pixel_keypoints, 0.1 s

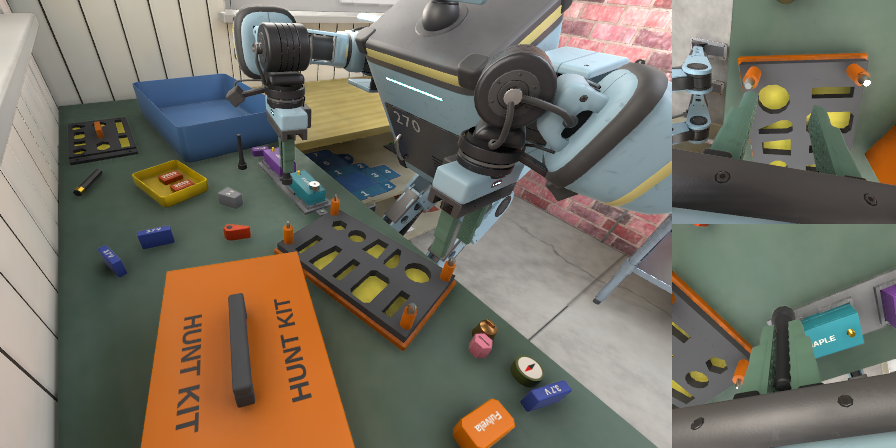R -99 -121 634, -7 78 62, -40 -59 70, 10. L 167 23 447, -6 78 62, -83 30 -47, 45. Base. Camera 419, 7 -78 -62

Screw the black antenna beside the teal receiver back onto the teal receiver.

R452310519457402526450397508 L645409499600533499630511499 B500500500
